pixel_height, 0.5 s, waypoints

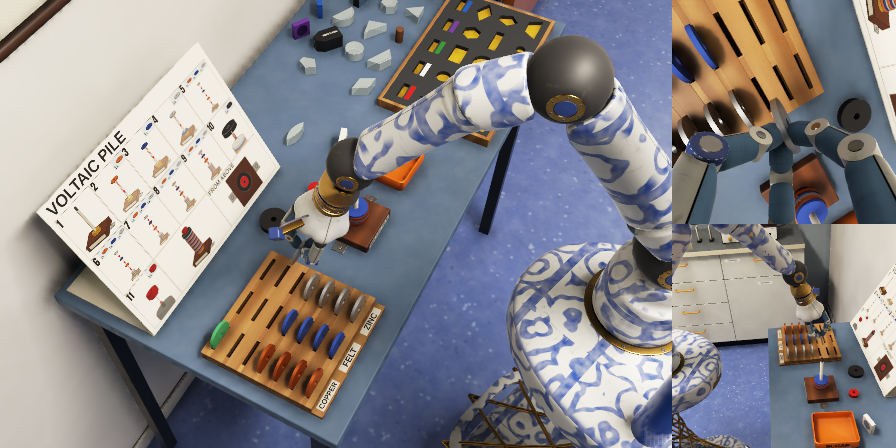R -58 1058 699, -31 95 9, -8 -12 99, 1, tips 0 -8 145, 9 6 147, -6 1 144. Base. Camera 1171, 0 82 57, 100 0 0

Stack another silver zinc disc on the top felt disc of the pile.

R339205145520480565499t500512493i482487487m515495490
